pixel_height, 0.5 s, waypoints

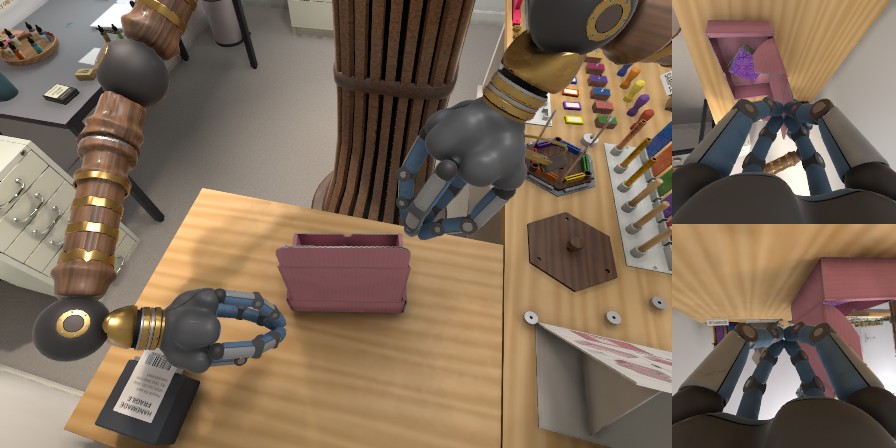R -140 597 159, 80 58 14, 34 -63 69, 5, tips 0 -12 178, 12 0 177, 0 12 178, -12 0 178. L 96 419 259, -41 88 -25, 68 11 -72, 8, tips 0 13 179, 13 0 178, 0 -14 178, -13 0 178. Base. Camera 728, -5 85 53, 100 5 0

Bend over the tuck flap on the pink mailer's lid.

R327336071521510511495t500504498i494500497m500494496r506500497 L371224321482495459492t500498500i497500500m500503499r503500500 B500500500
